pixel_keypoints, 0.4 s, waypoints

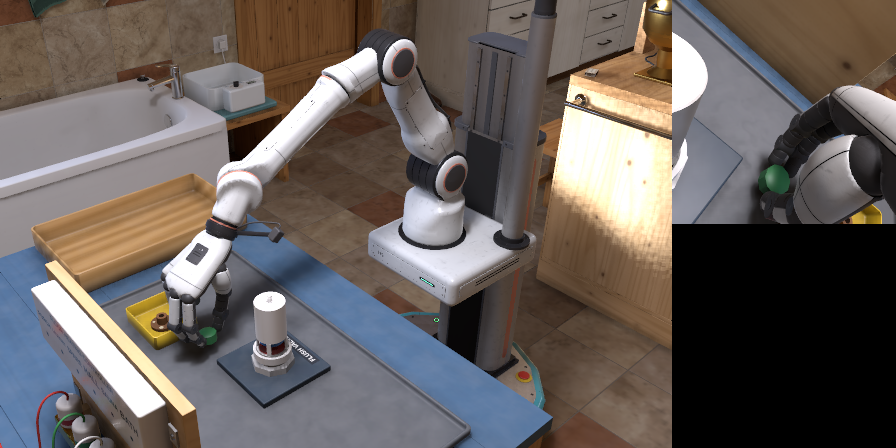R -257 210 1432, 0 86 51, -66 39 -65, 28, tips 22 39 177, 34 89 178, 9 87 178, -14 57 89, -30 56 80. Base. Camera 972, 0 -86 -51

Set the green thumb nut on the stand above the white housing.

R374531461383602462375618463t501516496i499494499m499492498r500501493l500502494 B500500500
